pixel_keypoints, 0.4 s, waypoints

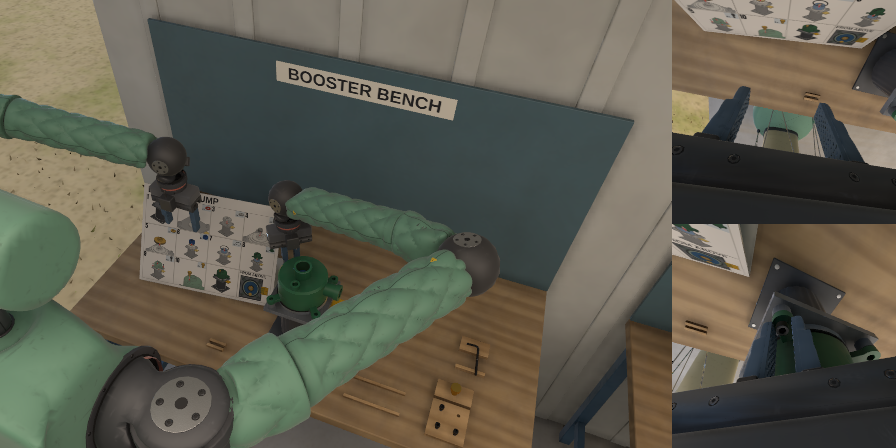R -121 99 1402, 0 78 63, 95 -19 23, 18. L -390 -4 1320, -4 71 70, 94 27 -22, 68. Base. Camera 1997, 4 -71 -70

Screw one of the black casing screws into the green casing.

R452502500451554501458552499 L338442500362503500332489500
